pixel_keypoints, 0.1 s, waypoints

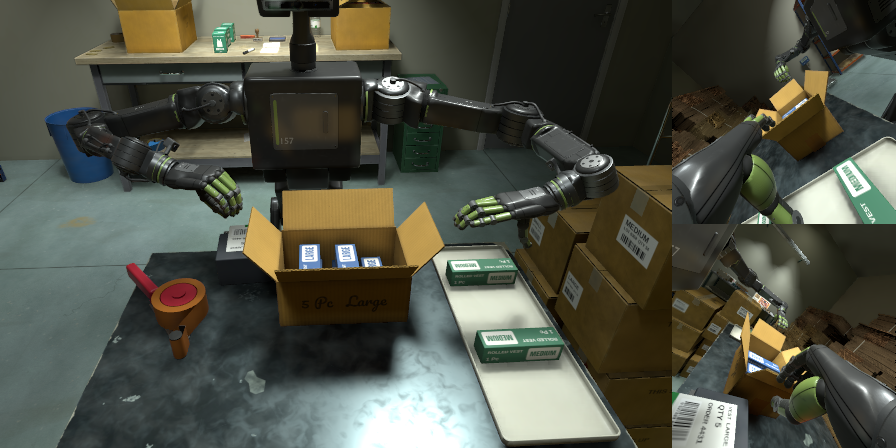R -225 -32 981, 51 78 36, 84 -36 -42, 20, tips 15 30 125, 21 64 125, 4 64 126, -12 65 122, -27 67 109. L 311 28 934, -38 80 46, 92 30 24, 96, tips 15 36 106, 21 -129 107, 4 -130 108, -13 -130 105, -31 -124 85. Base. Camera 680, 0 -85 -53

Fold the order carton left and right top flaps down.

R370429519396501519412490517t500500500i500500500m500500500l500500500 L674466513t500500500i500500500m500500500r500500500l500499498 B500500500
